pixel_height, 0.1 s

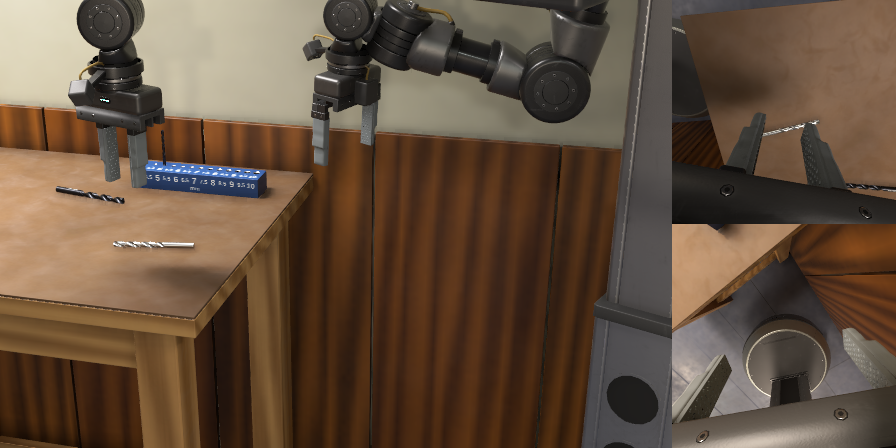R 13 493 1520, -4 100 4, 60 -1 80, 110. L -279 459 1295, 1 100 0, -85 1 53, 36. Camera 593, 0 38 93, 100 0 0

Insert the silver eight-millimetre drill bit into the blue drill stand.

R357151094500499501500 L130181113501539500500
